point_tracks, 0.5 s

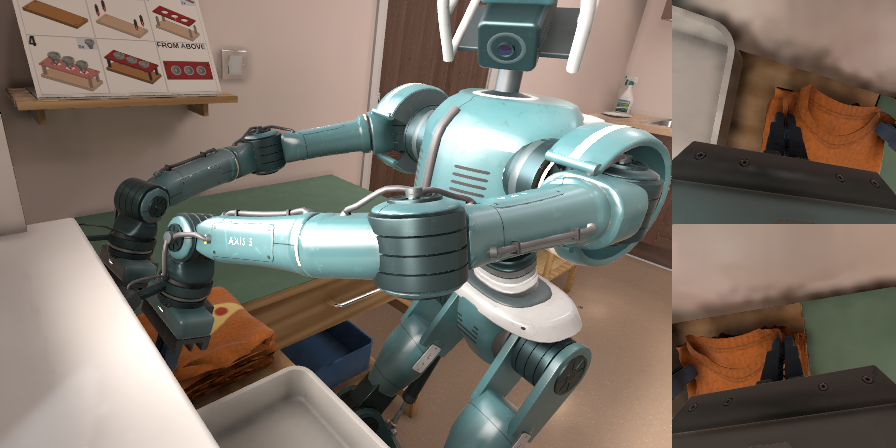R -359 162 699, -28 95 11, -69 -28 67, 4. L -243 210 605, -31 93 21, -66 -37 65, 3. Base. Camera 516, 7 -92 -39
0: (128.1, 253.5, 0.686)
1: (113.5, 327.7, 0.691)
2: (108.3, 321.2, 0.707)
10: (180.1, 297.4, 0.580)
11: (156.3, 369.3, 0.613)
12: (163.0, 379.4, 0.598)
base: (0.000, 0.000, 0.000)

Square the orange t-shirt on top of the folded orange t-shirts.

0: (125.9, 251.0, 0.693)
1: (114.7, 327.4, 0.691)
2: (105.0, 315.8, 0.720)
10: (183.6, 299.9, 0.575)
11: (156.1, 367.9, 0.615)
12: (169.6, 388.0, 0.585)
